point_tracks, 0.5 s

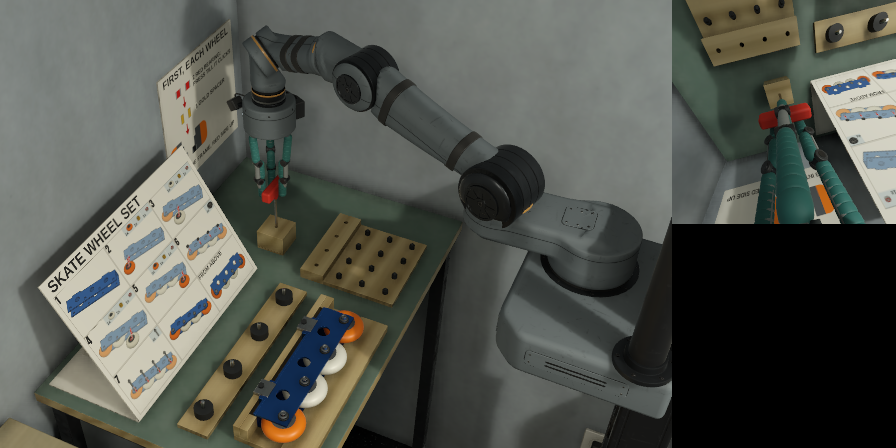R -128 -75 1843, -1 80 60, 9 60 -79, 30. Base. Camera 1304, 1 -75 -66
0: (269.2, 134.1, 1.771)
1: (270.7, 178.4, 1.863)
2: (271.6, 192.6, 1.824)
base: (0.000, 0.000, 0.000)

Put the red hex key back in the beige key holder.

0: (269.1, 136.9, 1.775)
1: (271.0, 185.1, 1.855)
2: (271.3, 190.8, 1.839)
